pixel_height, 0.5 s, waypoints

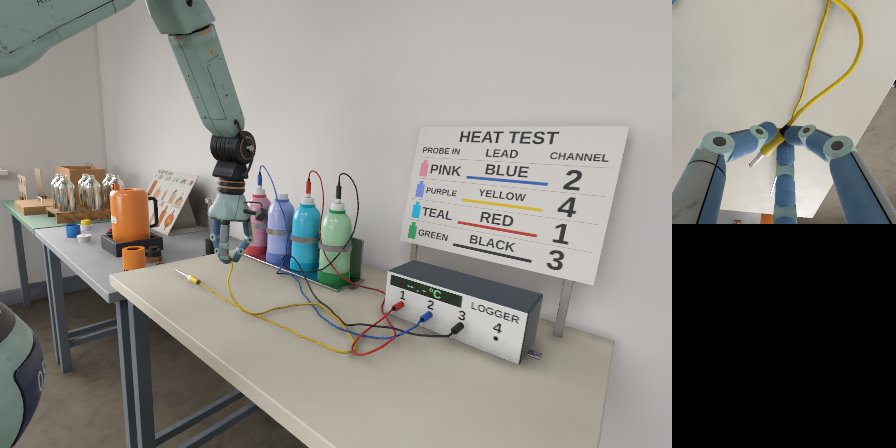R -238 252 779, -5 100 -1, -84 -5 -54, 8, tips 0 -17 148, 7 5 147, -8 7 147. Base. Camera 345, 1 20 98, 100 -6 0

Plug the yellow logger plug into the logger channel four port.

R285277096494554501492t500512494i498493497m503492497 B500500500
